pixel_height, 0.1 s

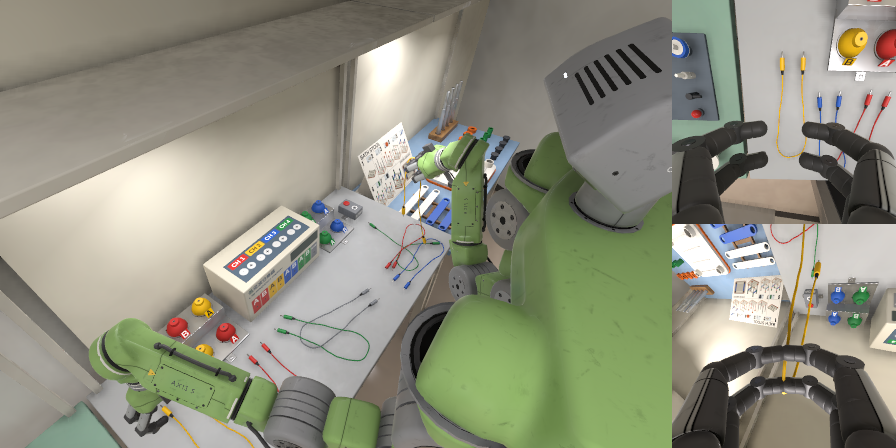R 258 562 867, -22 62 75, -75 38 -54, 0, tips 18 -5 131, 18 4 131, -18 4 129, -18 -5 129. L -327 790 270, 0 100 0, 58 0 82, 33, tips 18 25 131, 18 -24 130, -18 -24 130, -18 24 130. Base. Camera 977, 2 68 73, 100 -3 0

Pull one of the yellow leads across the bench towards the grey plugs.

R397167412495490510500t500520483i500470471m500473478r500527476 L170405188500500500499t500500500i500499500m500499500r500501500 B500500500
